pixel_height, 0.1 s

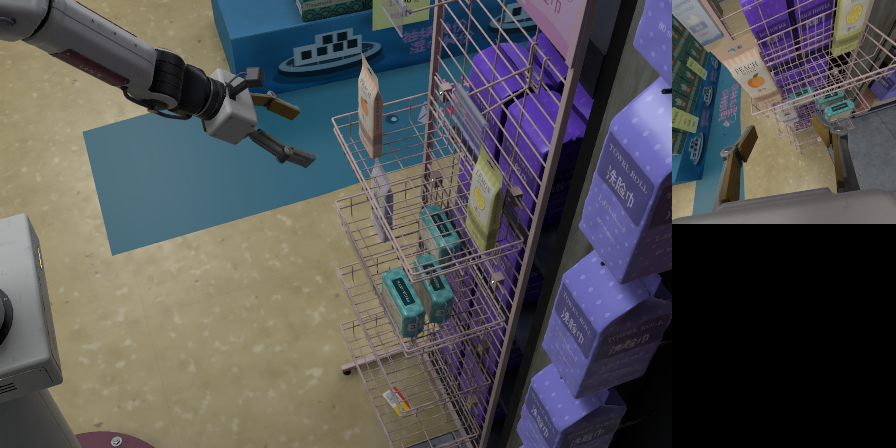R -91 1001 1024, 68 68 26, 26 11 -96, 94. Camera 1343, -2 77 64, 100 3 0

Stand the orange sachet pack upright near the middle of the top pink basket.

R316109358498511482500
